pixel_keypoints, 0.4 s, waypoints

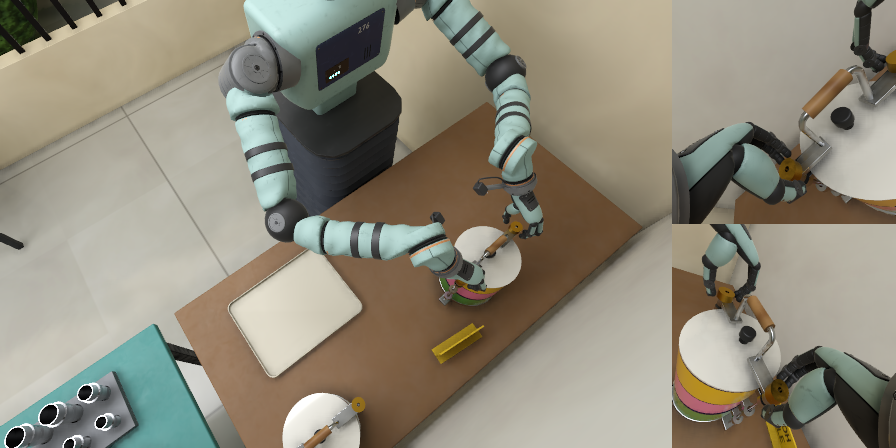R 276 119 831, 10 33 94, 91 35 -22, 34, tips 13 16 104, 18 62 105, 3 62 106. L 414 7 873, 5 44 90, -66 -66 36, 33, tips 13 -17 105, 17 -63 106, 4 -62 105. Base. Camera 1020, -6 -42 -90

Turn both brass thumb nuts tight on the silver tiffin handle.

R636597493610577499638584504t500500500i500500499m500500500 L705446530666493502690512504t500500500i500500500m500500500 B500500500
